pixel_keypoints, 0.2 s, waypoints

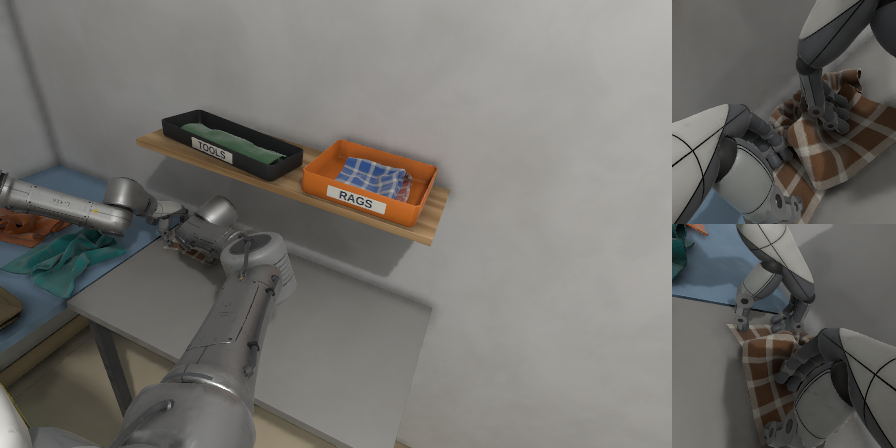R -371 78 1084, -16 80 58, -39 -59 71, 45, tips 14 20 134, 25 82 136, 7 81 135, -11 82 131. L -471 39 1127, -9 77 63, -53 50 -69, 41, tips 14 -22 134, 25 -80 135, 6 -80 135, -12 -81 131. Base. Camera 752, 13 -81 -57

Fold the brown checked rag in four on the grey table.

R369492505374554502369529508t500499500i500501500m500499500r500500500 L336470503333528497352510503t500501500i500500500m500500500r500500500
